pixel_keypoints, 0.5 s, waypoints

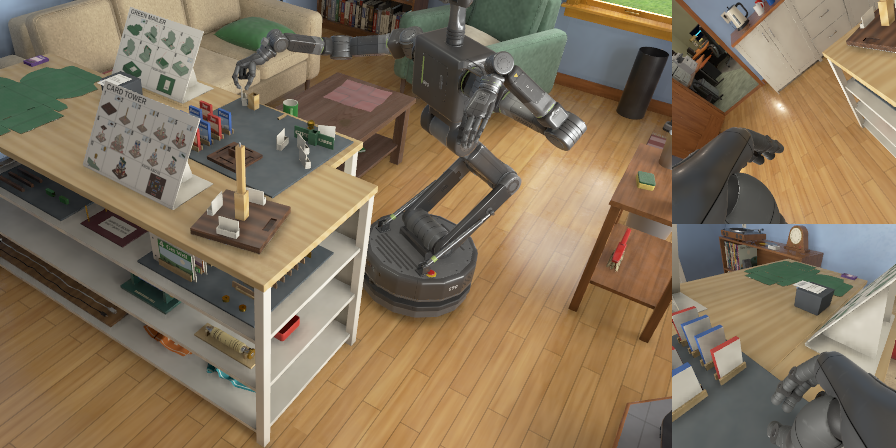R -368 -545 2430, -18 98 12, -97 -20 14, 16, tips 14 31 124, 24 62 125, 7 62 125, -10 40 66, -22 39 60. L 402 -274 1879, -7 79 61, 52 -49 70, 96, tips 15 12 123, 21 -106 124, 4 -106 125, -13 -107 122, -28 -104 102. Base. Camera 1183, 7 -79 -60

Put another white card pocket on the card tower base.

R404243526412288538400289533t500501500i500500500m500500500r500500500l501500500 L638311500 B500500500
